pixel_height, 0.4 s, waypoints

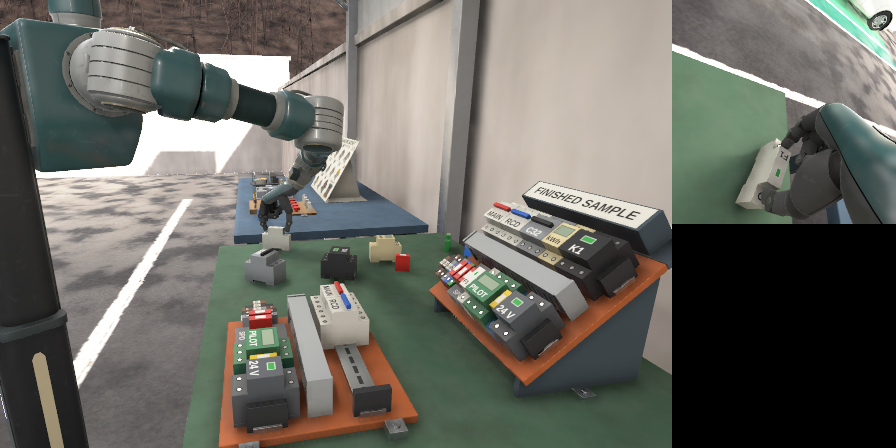R -172 322 1139, 0 100 0, -98 0 20, 32, tips 15 14 124, 15 78 125, 6 44 74, -10 40 66, -21 39 60. Base. Camera 390, 0 27 96, 100 0 0

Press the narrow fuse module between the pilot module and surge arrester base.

R275227063500500500480t501510499i501485498m500500498r500500498l501501498 B500500500
